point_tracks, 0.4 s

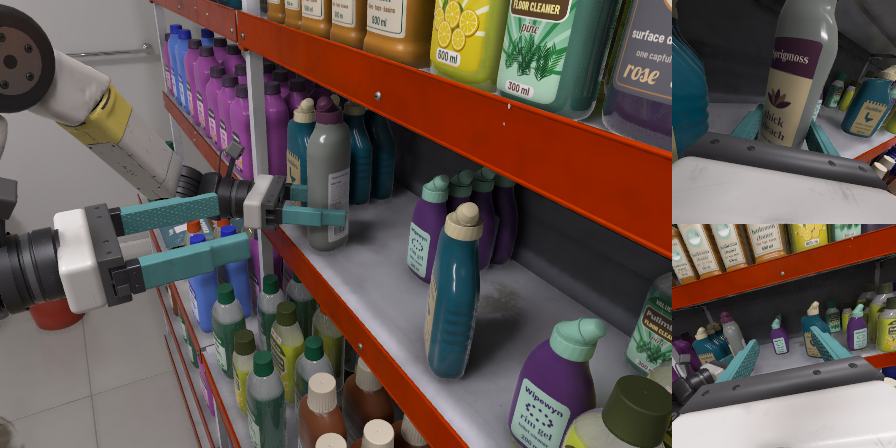R -116 1 506, 88 -22 42, 48 42 -77, 88. L 6 -27 807, 100 8 -5, -8 47 -88, 64. Camera 431, 2 -88 -48
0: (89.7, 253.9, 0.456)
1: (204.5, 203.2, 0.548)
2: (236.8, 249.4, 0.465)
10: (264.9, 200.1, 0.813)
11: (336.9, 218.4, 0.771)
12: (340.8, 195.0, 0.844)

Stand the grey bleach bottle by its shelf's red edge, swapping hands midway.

0: (89.6, 253.8, 0.456)
1: (204.4, 203.1, 0.548)
2: (236.7, 249.3, 0.465)
10: (264.7, 200.3, 0.813)
11: (336.0, 222.9, 0.758)
12: (341.3, 191.6, 0.857)
